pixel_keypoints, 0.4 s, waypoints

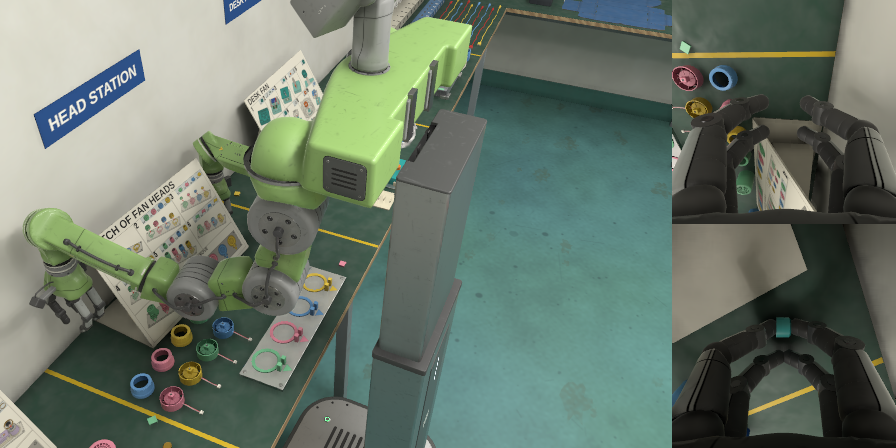R -358 -18 1848, -3 77 64, -61 -52 60, 9, tips 19 -12 146, 18 12 146, -18 5 146, -18 -6 146. L -556 202 1320, -3 77 64, -91 -28 30, 30, tips 18 23 146, 18 -23 147, -18 -23 147, -18 23 146. Base. Camera 1197, 3 -77 -64

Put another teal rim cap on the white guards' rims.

R380436501386486502382481499t500510496i500485494m500486493r500514493 L231578500t500500500i500500499m500500500r500500500 B500500500
